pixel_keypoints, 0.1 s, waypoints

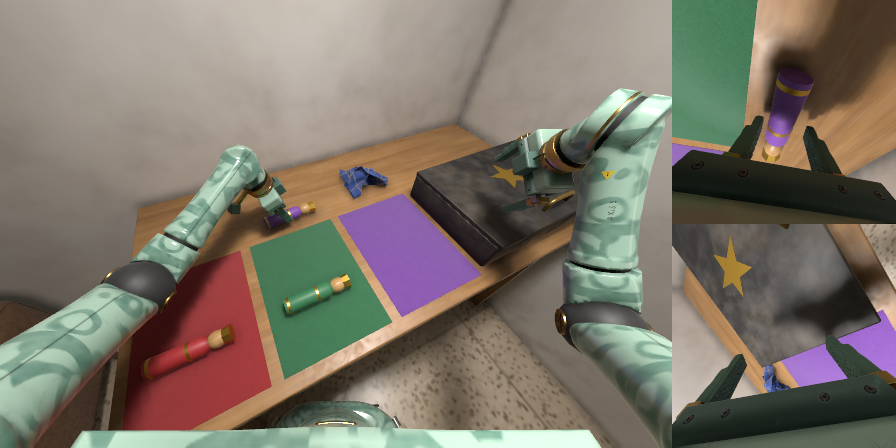R 381 -93 504, 0 18 98, 0 98 -18, 110. L -155 -39 668, 26 44 86, -50 -71 51, 56. Base. Head 0 50. Camera 526, 0 -64 -77

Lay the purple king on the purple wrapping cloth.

R718398499663396499671478499 L429450520445470517454495518 B500500500 E499500
